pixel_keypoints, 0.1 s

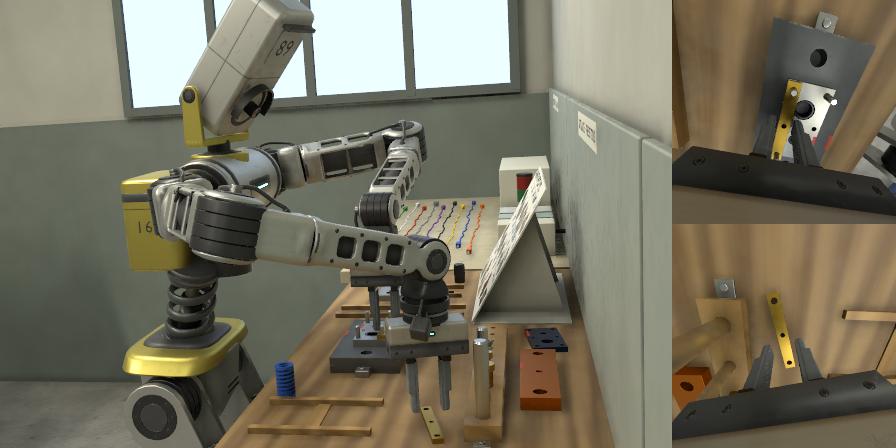R 134 253 1200, 7 98 16, -100 8 -4, 31. L 91 179 1529, 7 98 16, -97 3 22, 23. Base. Camera 485, -7 -98 -16

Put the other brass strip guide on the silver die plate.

R588642500610761500574766500 L545548500535645500562644499 B500500500
